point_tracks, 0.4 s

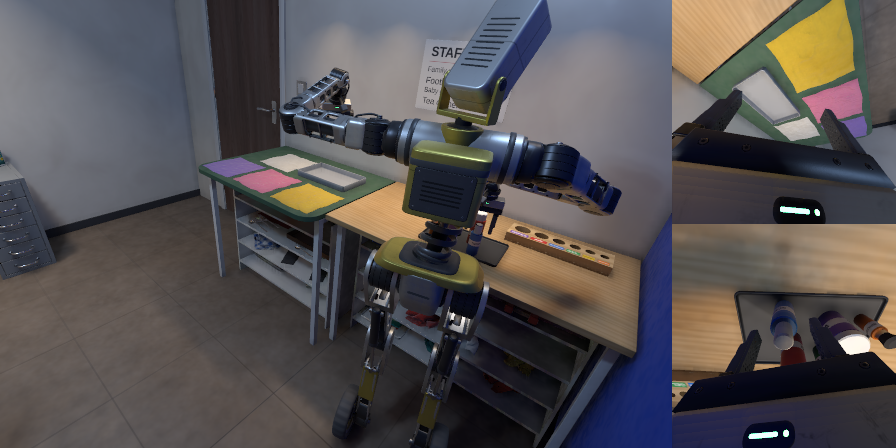R 503 14 1194, -6 88 47, -92 -23 32, 68. L -7 -393 1394, -9 69 72, -99 -2 -10, 110. Base. Camera 1451, 6 -88 -47
0: (486.5, 195.7, 1.138)
1: (490.6, 229.9, 1.180)
2: (464.4, 224.0, 1.208)
10: (336.0, 100.0, 1.308)
11: (317.6, 127.0, 1.387)
12: (349.0, 128.5, 1.400)
base: (0.000, 0.000, 0.000)

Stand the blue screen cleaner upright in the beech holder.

0: (483.9, 205.1, 1.154)
1: (487.7, 238.5, 1.197)
2: (462.0, 232.3, 1.225)
